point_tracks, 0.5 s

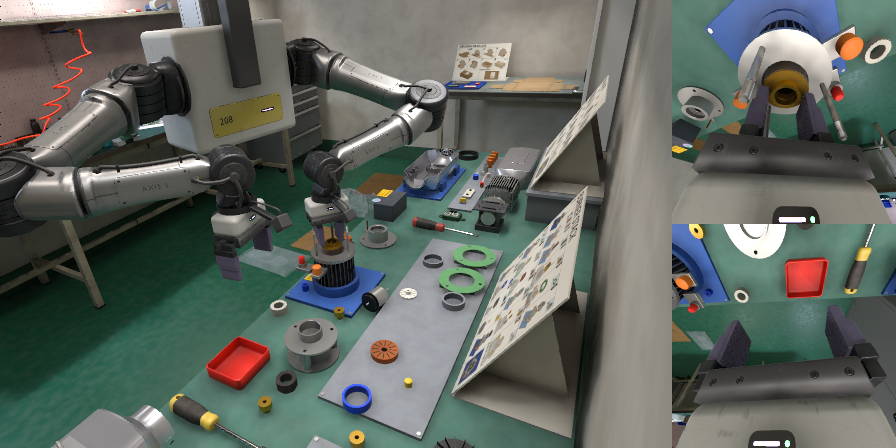R -163 63 801, 8 89 45, -39 45 -81, 94. L -15 30 1054, 8 89 45, -94 22 -27, 37. Base. Camera 637, -8 -89 -45
0: (235.1, 197.6, 0.747)
1: (263.2, 242.0, 0.847)
2: (229.1, 273.3, 0.755)
10: (324.4, 190.1, 1.000)
11: (317.9, 238.1, 1.046)
12: (339.9, 232.7, 1.062)
base: (0.000, 0.000, 0.000)

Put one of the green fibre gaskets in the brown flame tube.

0: (235.1, 197.6, 0.747)
1: (263.3, 242.0, 0.847)
2: (229.1, 273.3, 0.755)
10: (351.9, 158.6, 0.981)
11: (342.9, 209.6, 1.024)
12: (366.9, 203.0, 1.047)
